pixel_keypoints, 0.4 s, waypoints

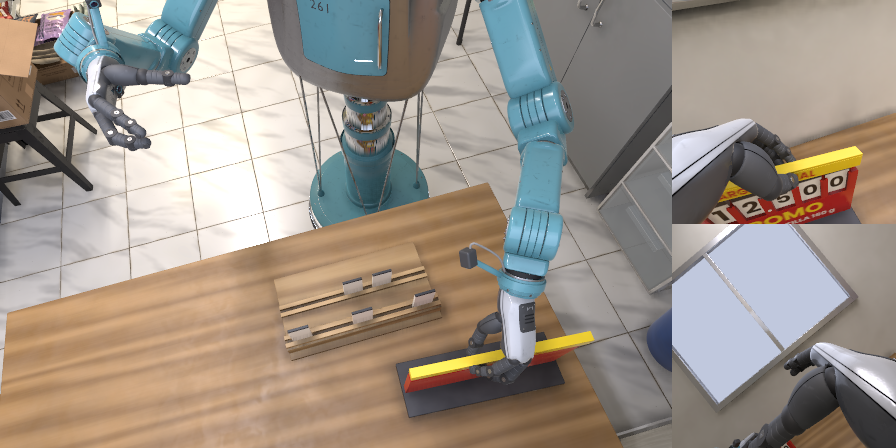R -236 -160 618, 96 25 -15, -29 79 -54, 96, tips 15 -12 123, 21 106 124, 4 106 125. L 221 212 720, -39 59 71, -34 -81 48, 10, tips 14 -36 124, 24 -59 126, 6 -63 124. Base. Camera 940, -8 -46 -88

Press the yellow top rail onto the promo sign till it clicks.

R249295500 L690653510635692505641710512t502485495i498512496m500505497 B500500500
